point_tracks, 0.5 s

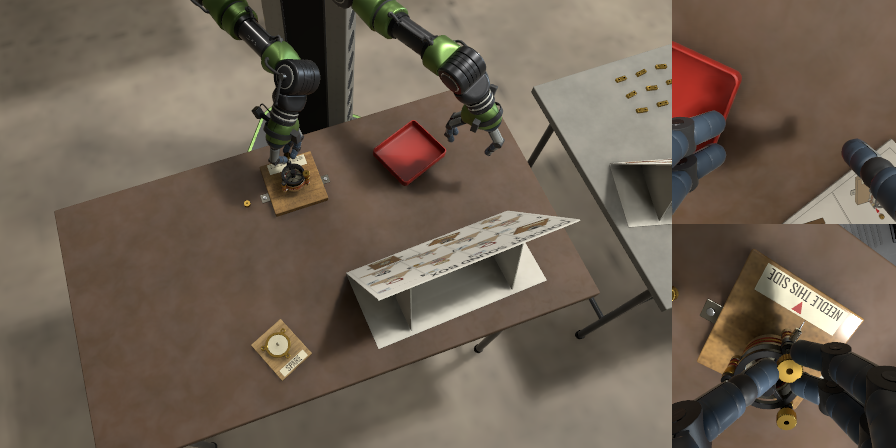R -120 -166 1404, 1 40 92, 56 -76 32, 6, tips 0 -12 145, 12 13 146, -12 11 147. L 323 -196 1394, 1 40 92, 87 46 -21, 75, tips 0 47 145, 12 -45 147, -12 -45 147. Base. Camera 1341, -1 -40 -92
0: (280.8, 127.0, 1.294)
1: (282.2, 158.2, 1.400)
2: (288.6, 150.4, 1.408)
3: (0.000, -0.012, 0.145)
4: (0.012, 0.013, 0.146)
5: (-0.012, 0.011, 0.147)
10: (481.2, 112.3, 1.284)
11: (488.2, 149.6, 1.384)
12: (452.1, 132.7, 1.403)
13: (0.000, 0.047, 0.145)
14: (0.012, -0.045, 0.147)
15: (-0.012, -0.045, 0.147)
base: (0.000, 0.000, 0.000)

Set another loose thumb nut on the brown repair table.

0: (259.2, 132.5, 1.289)
1: (263.1, 162.6, 1.396)
2: (268.5, 156.9, 1.402)
3: (0.000, -0.007, 0.143)
4: (0.012, 0.009, 0.145)
5: (-0.012, 0.007, 0.145)
10: (481.3, 112.3, 1.284)
11: (488.2, 149.6, 1.384)
12: (452.1, 132.7, 1.403)
